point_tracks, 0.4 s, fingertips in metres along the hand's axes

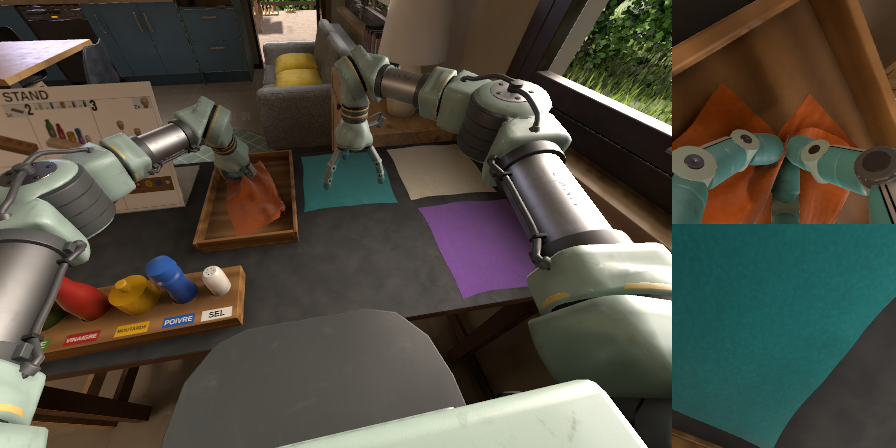R 41 -139 663, 0 66 75, 17 74 -66, 142, tips 0 -82 147, 71 41 146, -71 41 146. L -279 -153 735, -7 24 97, -14 -96 23, 4, tips 0 10 145, 10 -4 145, -9 -4 145. Base. Head -10 48. Camera 472, 0 -66 -75
0: (352.6, 129.3, 0.573)
1: (344.3, 154.9, 0.716)
2: (356.8, 191.1, 0.610)
3 thumb: (0.000, -0.082, 0.147)
4 index: (0.071, 0.041, 0.146)
5 middle: (-0.071, 0.041, 0.146)
10: (228.2, 150.7, 0.619)
11: (241.8, 168.3, 0.738)
12: (242.3, 175.6, 0.733)
13 thumb: (0.000, 0.010, 0.145)
14 index: (0.010, -0.004, 0.145)
15 middle: (-0.009, -0.004, 0.145)
base: (0.000, 0.000, 0.000)
head: (-0.175, 0.839)

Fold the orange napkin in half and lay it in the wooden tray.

0: (352.5, 129.3, 0.573)
1: (344.3, 154.9, 0.716)
2: (356.8, 191.1, 0.610)
3 thumb: (0.000, -0.082, 0.146)
10: (227.4, 145.6, 0.611)
11: (241.3, 164.8, 0.729)
12: (241.7, 170.9, 0.725)
13 thumb: (0.000, 0.004, 0.142)
14 index: (0.001, 0.000, 0.141)
15 middle: (-0.001, 0.000, 0.141)
head: (-0.176, 0.839)
